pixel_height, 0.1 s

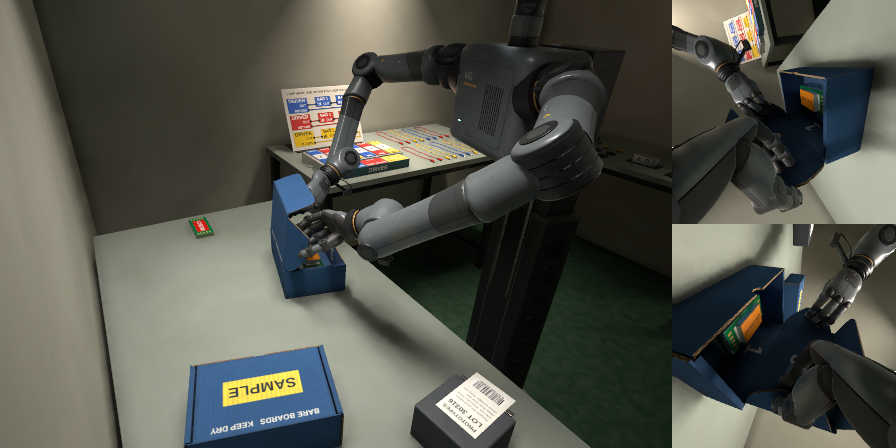R -113 501 1035, -86 51 -6, 5 -2 -100, 0, tips 18 31 123, 23 46 123, 6 46 124, -14 67 120. L -61 485 820, -86 49 -11, 12 -2 -99, 28, tips 16 -12 124, 24 -56 125, 6 -57 125, -14 -65 121. Base. Camera 644, 1 46 89, 100 -3 0

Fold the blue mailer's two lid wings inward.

R290210144500500500500t502511497i500497499m500496498r500500500 L304243156501487502482t501497500i500505500m500506500r500500501 B500500500
